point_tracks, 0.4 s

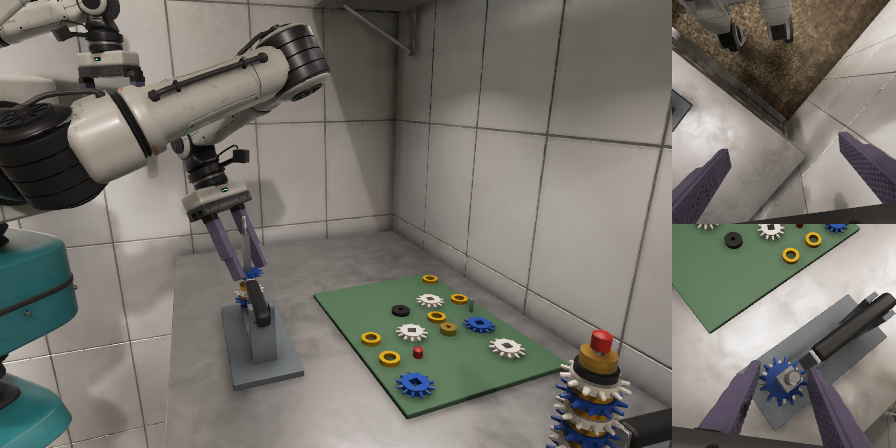R -167 83 807, 39 92 8, -44 26 -86, 56. L -472 -196 920, 1 96 29, -92 -10 38, 128. Base. Camera 1272, -1 -96 -29
0: (221.9, 208.7, 0.797)
1: (259.5, 259.6, 0.839)
2: (235.1, 273.6, 0.774)
10: (109.5, 75.0, 0.885)
11: (94.7, 132.5, 0.948)
12: (143.9, 134.1, 0.892)
base: (0.000, 0.000, 0.000)

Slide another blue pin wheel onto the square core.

0: (222.4, 217.1, 0.801)
1: (259.1, 267.7, 0.842)
2: (236.2, 281.5, 0.781)
10: (109.5, 75.1, 0.885)
11: (94.6, 132.5, 0.948)
12: (143.9, 134.1, 0.892)
